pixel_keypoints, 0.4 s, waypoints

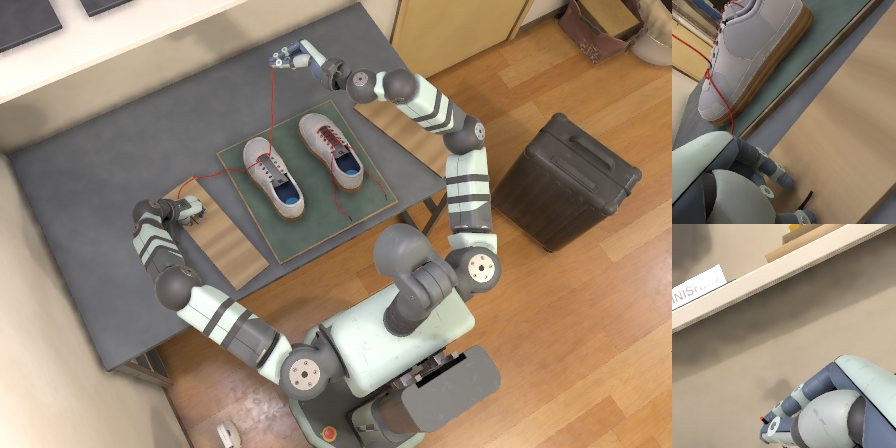R -129 -339 1201, -97 17 15, -11 -93 34, 0, tips 10 35 106, 14 43 105, 5 37 57, -8 35 50. L -381 -12 1558, -7 35 93, -74 61 -29, 11, tips 13 -24 104, 13 -58 104, 6 -37 62, -8 -34 56. Base. Camera 2260, 6 -35 -94

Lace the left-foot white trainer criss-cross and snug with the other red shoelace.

R493238500t503511497i501491497m500500500r500500500 L347452467356483471362474469t500500500i500504501m500500500r500500500 B500500500
